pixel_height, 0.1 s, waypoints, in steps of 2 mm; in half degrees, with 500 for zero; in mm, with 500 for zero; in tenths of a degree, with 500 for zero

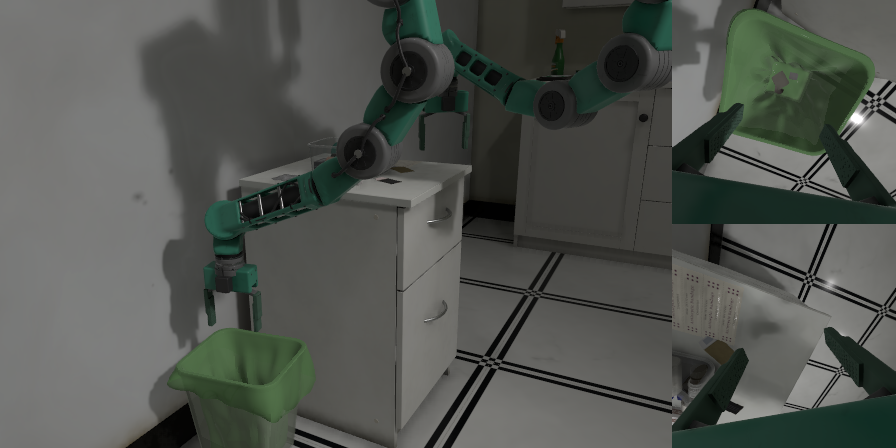R 280 252 1515, 0 100 0, 100 0 7, 104. L -247 597 1188, 0 100 0, 96 1 -28, 104. Base. Camera 962, -1 29 96, 100 2 0

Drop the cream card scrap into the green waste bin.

R442144355 L231285227500500500500 B500500500
